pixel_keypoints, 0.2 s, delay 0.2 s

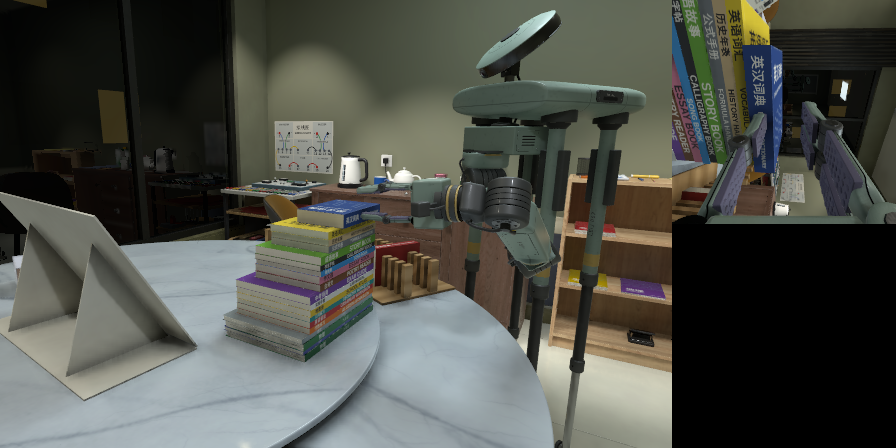R 67 -40 812, -85 -3 53, -6 -98 -16, 37. Base. Camera 379, 1 -98 -21

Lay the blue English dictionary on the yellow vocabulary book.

R592467502533488502531444502 B500500500
